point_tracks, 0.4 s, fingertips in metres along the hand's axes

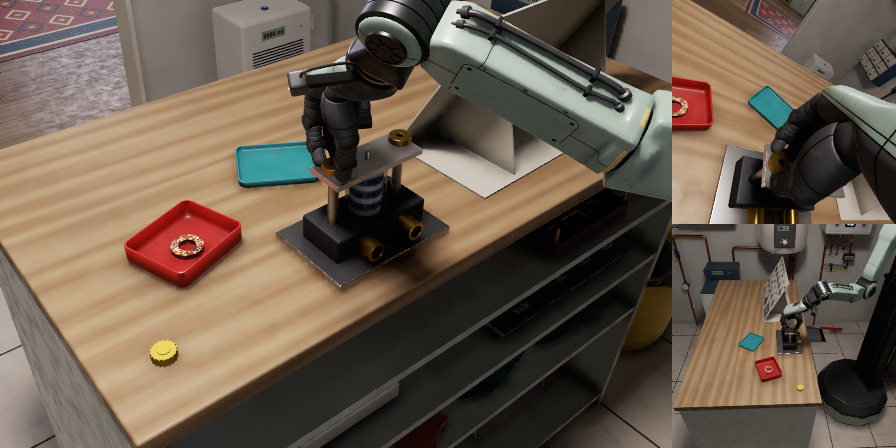R -3 -78 876, -2 78 63, -32 -60 73, 20, tips 15 36 148, 32 75 149, 8 76 150, -13 51 67. Camera 628, 2 -78 -62
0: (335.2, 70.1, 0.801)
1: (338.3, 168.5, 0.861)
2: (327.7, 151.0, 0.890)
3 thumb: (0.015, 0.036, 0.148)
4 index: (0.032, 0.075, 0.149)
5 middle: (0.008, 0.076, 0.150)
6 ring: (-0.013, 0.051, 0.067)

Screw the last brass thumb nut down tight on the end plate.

0: (336.3, 69.3, 0.801)
1: (340.5, 169.2, 0.859)
2: (328.3, 149.2, 0.893)
3 thumb: (0.015, 0.033, 0.148)
4 index: (0.032, 0.079, 0.150)
5 middle: (0.008, 0.080, 0.150)
